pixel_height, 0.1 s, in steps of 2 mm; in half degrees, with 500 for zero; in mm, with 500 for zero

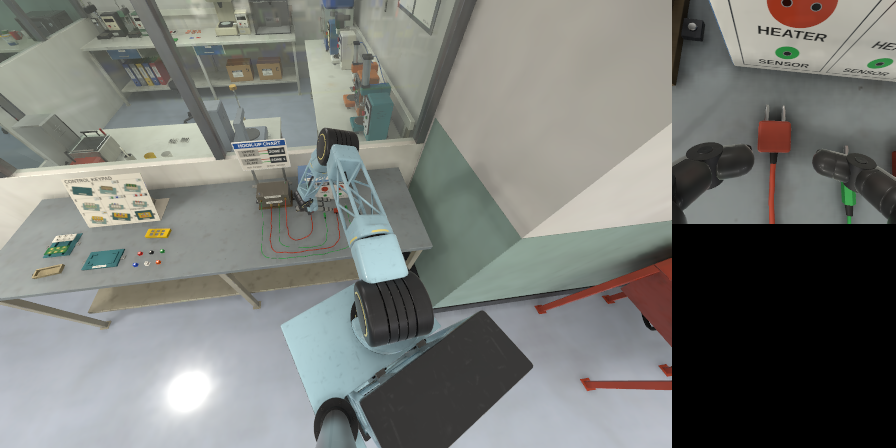R -157 1101 897, 4 88 47, 99 -11 13, 48, tips 0 -37 158, 30 123 159, 0 34 160, -30 123 159. Camera 1969, 0 82 58, 100 0 0

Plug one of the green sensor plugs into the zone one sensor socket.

R310208423501500500501t500500500i500502498m500501501r500502498
